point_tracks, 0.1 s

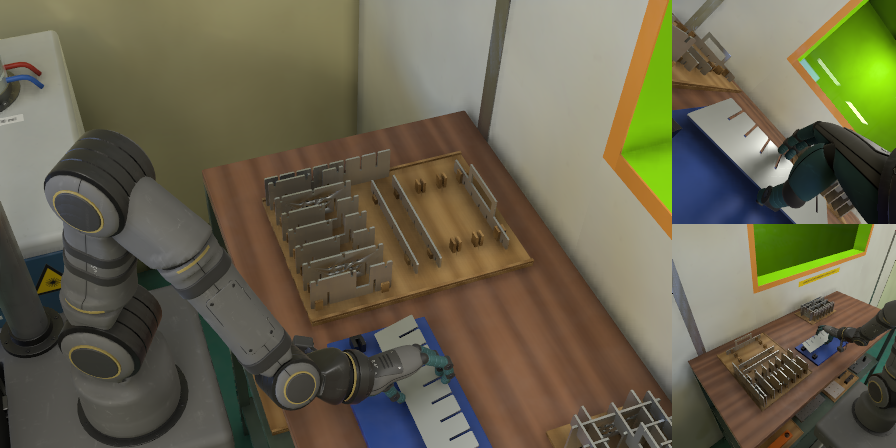R 112 210 1136, 44 52 73, 84 -53 -13, 50, tips 13 6 105, 18 68 106, 3 70 106. Base. Camera 1015, 0 -69 -72
0: (383.5, 344.8, 1.049)
1: (397.5, 396.1, 1.141)
2: (442.8, 369.5, 1.132)
3: (0.013, 0.006, 0.105)
4: (0.018, 0.068, 0.106)
5: (0.003, 0.070, 0.106)
base: (0.000, 0.000, 0.000)

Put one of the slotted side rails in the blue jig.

0: (382.8, 348.2, 1.054)
1: (401.6, 396.2, 1.145)
2: (437.1, 375.4, 1.138)
3: (0.014, 0.034, 0.100)
4: (0.017, 0.049, 0.102)
5: (0.003, 0.058, 0.103)
